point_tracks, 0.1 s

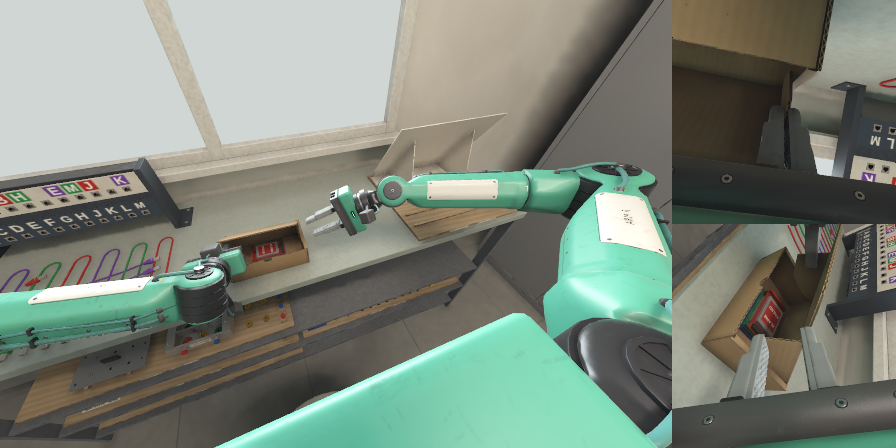R -55 5 570, -89 38 25, -45 -76 -46, 29. L -284 66 570, -29 -26 92, -94 26 -22, 2. Base. Head -20 45. Camera 1355, 0 -70 -71
0: (356.8, 206.3, 0.540)
1: (318.1, 232.1, 0.581)
2: (308.6, 217.4, 0.558)
10: (213.4, 270.0, 0.459)
11: (218.9, 250.0, 0.567)
12: (228.0, 247.5, 0.572)
base: (0.000, 0.000, 0.000)
head: (-0.349, 0.785)

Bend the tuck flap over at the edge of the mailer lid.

0: (356.7, 206.9, 0.563)
1: (315.7, 232.0, 0.576)
2: (308.3, 214.3, 0.559)
10: (213.3, 270.2, 0.459)
11: (218.8, 250.1, 0.568)
12: (228.2, 247.5, 0.573)
